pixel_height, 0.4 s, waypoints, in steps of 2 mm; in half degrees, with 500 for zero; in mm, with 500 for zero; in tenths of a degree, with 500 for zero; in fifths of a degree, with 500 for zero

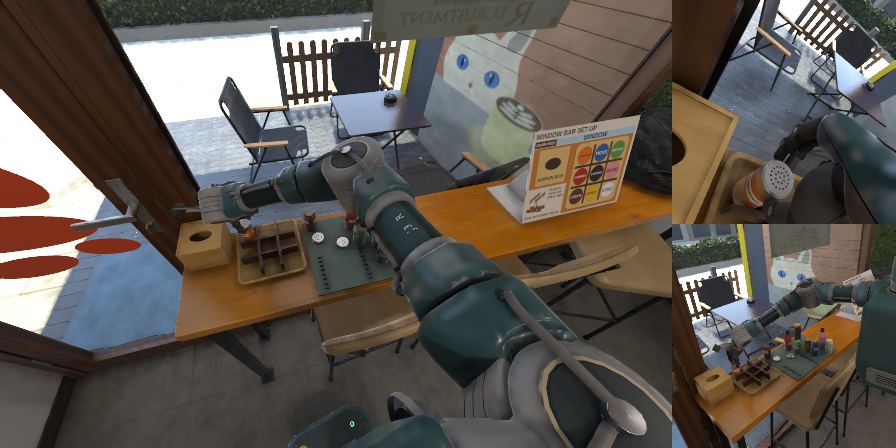R -277 579 485, 0 100 4, -9 -3 100, 37, tips 15 21 124, 24 74 125, 7 72 126, -11 43 56, -22 42 51. Base. Head -25 50. Camera 1612, 0 77 64, 100 0 0

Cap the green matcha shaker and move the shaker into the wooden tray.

R246214534500506500513t500492500i500505500m500506500r500498506l500499504 B500500500
